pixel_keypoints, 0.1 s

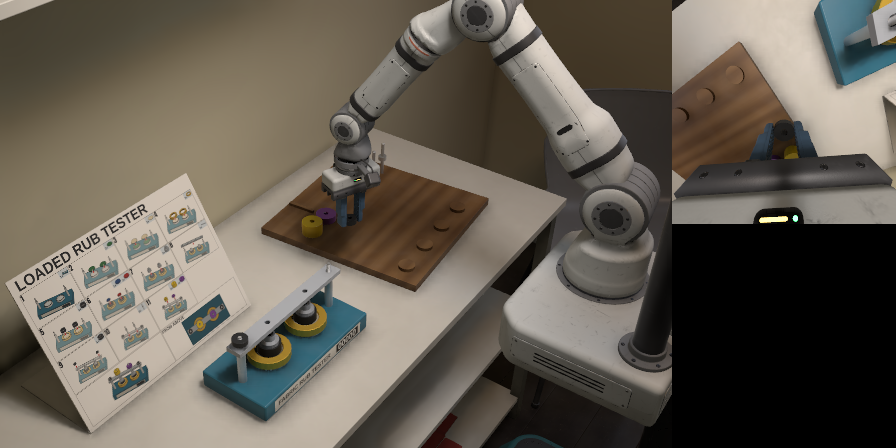R 29 -14 1845, -1 81 59, -85 31 -43, 28. Base. Camera 1203, 1 -81 -58

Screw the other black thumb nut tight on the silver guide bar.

R508422473515491475500503474 B500500500
